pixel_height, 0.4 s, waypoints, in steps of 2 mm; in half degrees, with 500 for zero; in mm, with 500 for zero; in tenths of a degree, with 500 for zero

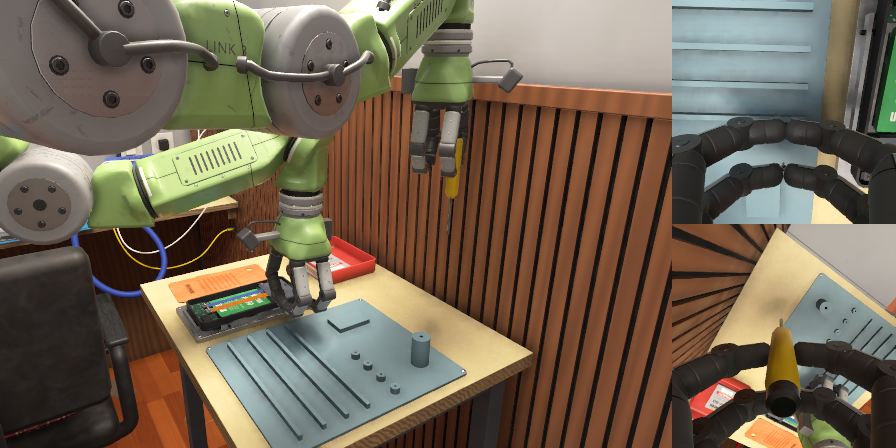R 134 157 630, 0 100 0, -38 0 -93, 11, tips 19 -14 130, 18 13 131, -18 6 130, -18 -6 130. L -57 359 632, -5 100 -4, -54 1 84, 0, tips 18 7 130, 18 -6 130, -18 -8 130, -18 8 131. Base. Camera 1218, 0 34 94, 100 0 0

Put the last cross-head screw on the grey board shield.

R437174531500500501489t500508495i507486492m500489492r500511493 L270294429500500501500t500500500i500501500m500503498r500497498 B501500500
